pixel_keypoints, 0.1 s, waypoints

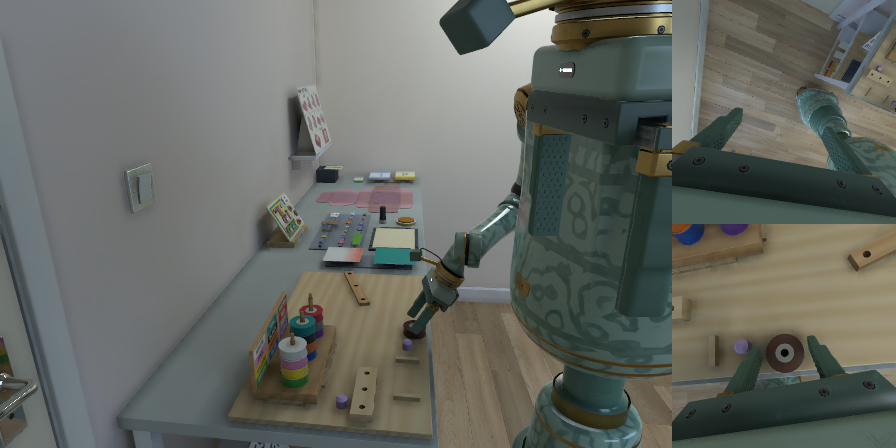R 184 225 1100, -50 81 30, 6 -32 95, 63. L 155 15 293, 3 95 31, 1 -32 95, 110. Base. Camera 611, -3 -95 -31

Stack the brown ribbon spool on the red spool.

R606593504579664505575637504 L776229501704488500809606500
